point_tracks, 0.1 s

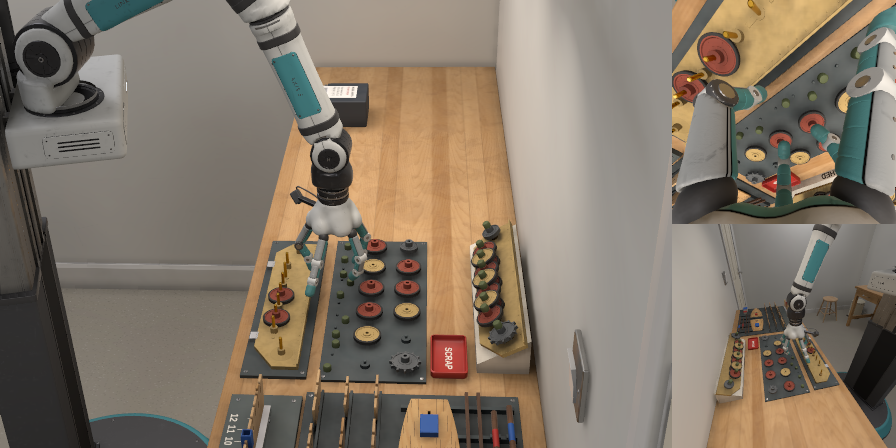R -1 79 1982, 3 85 52, 99 4 -12, 73, tips 0 -45 147, 110 -36 132, 26 36 146, -26 36 147, -108 -35 134. Base. Camera 1173, -4 -85 -52
0: (332.6, 210.7, 1.920)
1: (310.8, 262.9, 1.987)
2: (358.4, 264.8, 1.976)
3: (0.000, -0.045, 0.147)
4: (0.110, -0.036, 0.132)
5: (0.026, 0.036, 0.146)
6: (-0.026, 0.036, 0.147)
7: (-0.108, -0.035, 0.134)
base: (0.000, 0.000, 0.000)

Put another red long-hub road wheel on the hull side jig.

0: (355.0, 212.9, 1.927)
1: (332.5, 265.1, 1.994)
2: (380.3, 266.2, 1.985)
4: (0.113, -0.037, 0.129)
7: (-0.112, -0.036, 0.131)
